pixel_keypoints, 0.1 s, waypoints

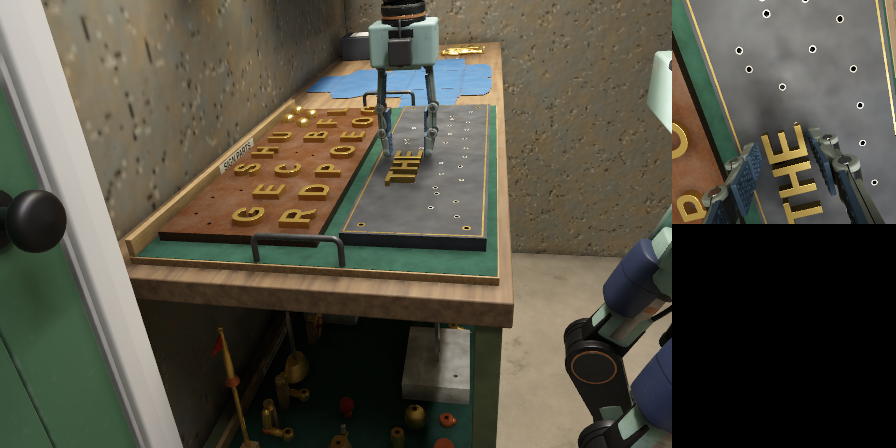R 115 -132 869, 9 89 45, 96 3 -27, 52. Base. Camera 1202, -9 -89 -46

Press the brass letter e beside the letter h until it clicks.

R568255495555370492586370499 B500500500
